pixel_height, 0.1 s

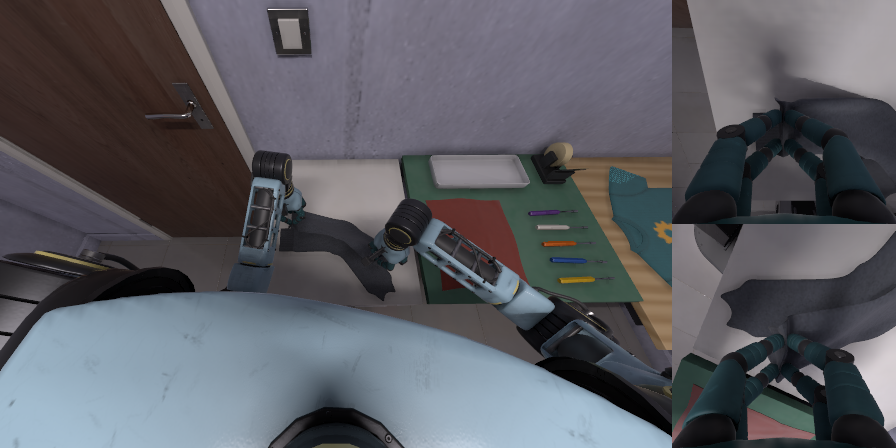R 132 595 192, -1 100 3, -57 -3 82, 1, tips 19 -7 132, 19 10 132, -19 3 131, -19 -13 130. L -131 597 321, 1 100 1, 100 -2 3, 0, tips 18 7 132, 19 -9 132, -19 -9 132, -19 7 132. Base. Camera 798, 0 90 44, 100 0 0

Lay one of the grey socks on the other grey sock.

R384261203498499500499t500513494i500481491m500485492r500515494 L291220201499499500500t500488495i500521490m500519490r500482491 B500500500
